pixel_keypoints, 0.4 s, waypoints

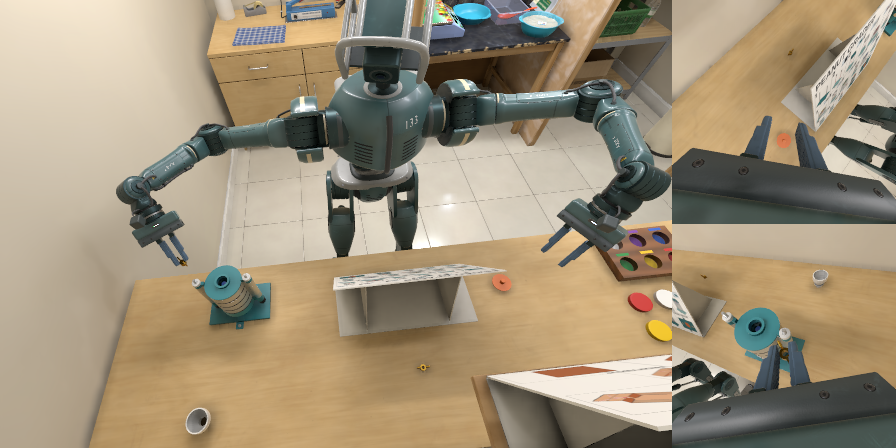R -420 94 857, 45 86 25, -81 51 -29, 14. L 499 69 722, -36 72 59, -56 -68 48, 34. Base. Camera 983, -6 -56 -83

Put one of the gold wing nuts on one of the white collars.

R318494503348549501341555506 L762486500 B500500500
